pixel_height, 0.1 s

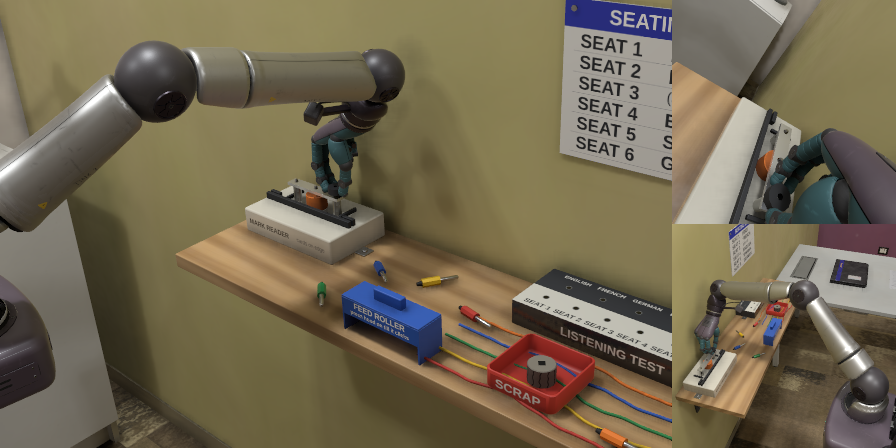R -47 603 1333, 0 100 -1, -58 0 81, 19, tips 14 28 124, 24 62 126, 7 62 125, -9 40 61, -21 39 55. Base. Camera 701, -3 45 89, 100 8 0

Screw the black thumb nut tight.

R334184098500545499485t502510498i499493498m500496498r500500498l500500499 B500500500
